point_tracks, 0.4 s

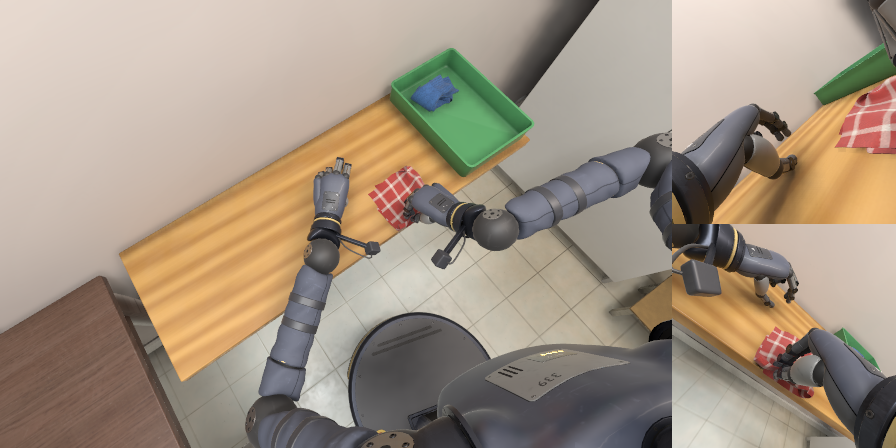R 178 -20 781, -10 21 97, -64 -77 10, 0, tips 16 40 126, 24 54 127, 9 52 128, -10 40 62, -21 40 56. L 16 -111 808, 11 -45 89, -9 89 45, 30, tips 15 -24 124, 23 -69 125, 7 -70 125, -10 -40 66, -21 -39 60. Base. Camera 751, -1 -34 -94
0: (431.5, 200.1, 0.664)
1: (414.7, 217.8, 0.780)
2: (409.0, 211.2, 0.782)
3: (0.016, 0.040, 0.126)
4: (0.024, 0.054, 0.127)
5: (0.009, 0.052, 0.128)
6: (-0.010, 0.040, 0.062)
7: (-0.021, 0.040, 0.056)
10: (336.4, 195.0, 0.702)
11: (340.7, 186.3, 0.820)
12: (342.7, 166.3, 0.797)
13: (0.015, -0.024, 0.124)
14: (0.023, -0.069, 0.125)
15: (0.007, -0.070, 0.125)
16: (-0.010, -0.040, 0.066)
17: (-0.021, -0.039, 0.060)
base: (0.000, 0.000, 0.000)

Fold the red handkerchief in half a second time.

0: (431.8, 199.6, 0.663)
1: (414.8, 217.4, 0.779)
2: (409.1, 210.8, 0.781)
3: (0.017, 0.063, 0.119)
4: (0.022, 0.044, 0.123)
5: (0.006, 0.040, 0.122)
6: (-0.010, 0.040, 0.058)
7: (-0.021, 0.040, 0.053)
10: (336.4, 195.0, 0.701)
11: (340.7, 186.3, 0.820)
12: (342.7, 166.3, 0.797)
